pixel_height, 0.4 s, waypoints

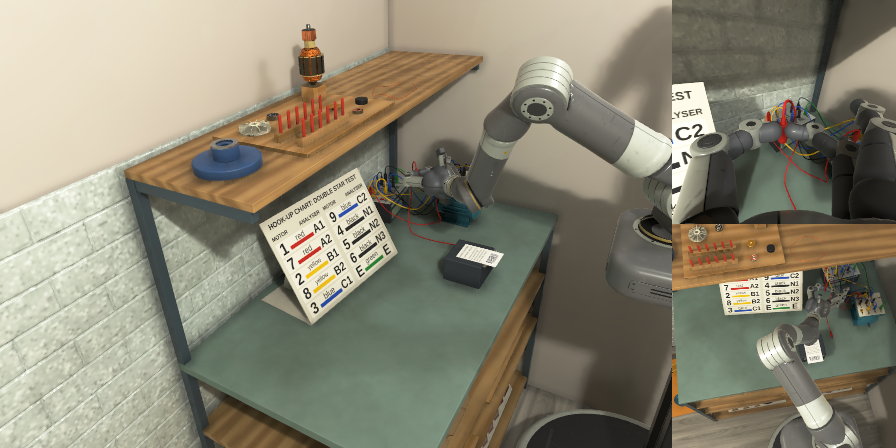R 209 663 1460, -43 15 89, 90 0 43, 2, tips 0 -15 158, 30 95 176, 0 11 161, -30 95 176. Base. Camera 910, -3 49 87, 100 6 0

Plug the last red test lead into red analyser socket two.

R389169206513503507498t500517490i500500500m500473481r500500500 B500500500
